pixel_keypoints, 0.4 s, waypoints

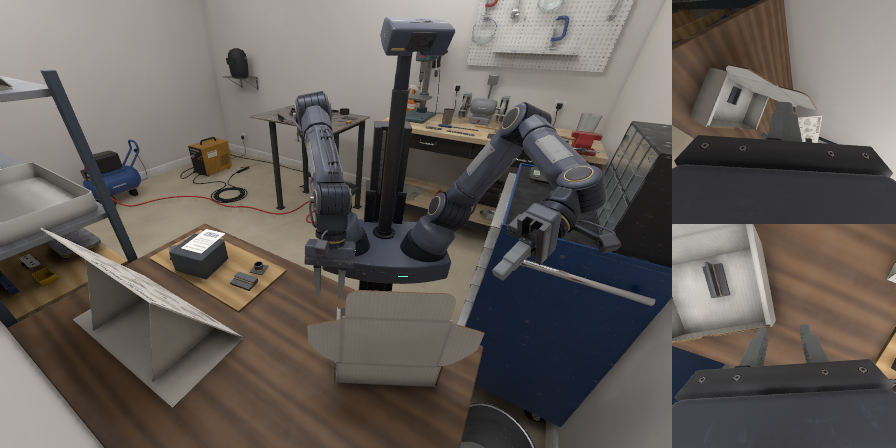R -16 159 716, -4 95 30, -99 -7 10, 42. L 295 83 533, -74 66 -13, -41 -59 -69, 0. Base. Camera 640, 1 -84 -53

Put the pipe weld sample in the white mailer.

R453493615463559608441555611 L707501500664563497664573503 B500500500
